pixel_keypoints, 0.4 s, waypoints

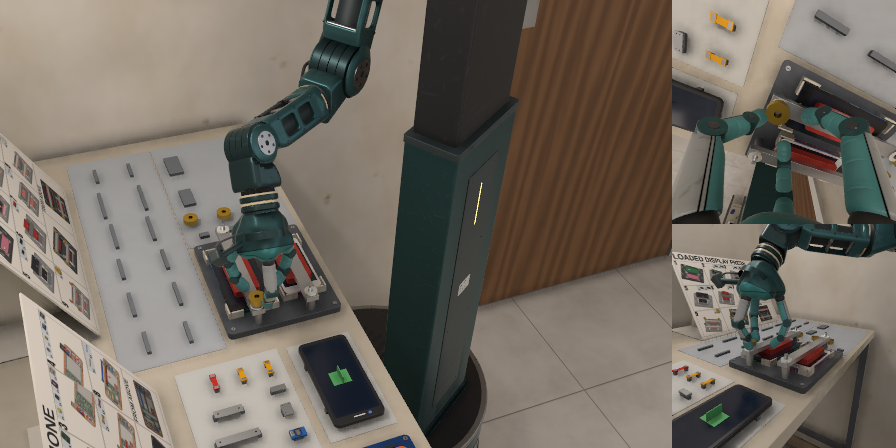R -119 104 1386, -4 77 63, -28 -61 74, 45, tips 0 -30 152, 28 16 153, -26 15 152. Base. Camera 1030, 3 -77 -63

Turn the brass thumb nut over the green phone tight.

R416534476424638478414601476t500502500i498499500m500500500 B500500500
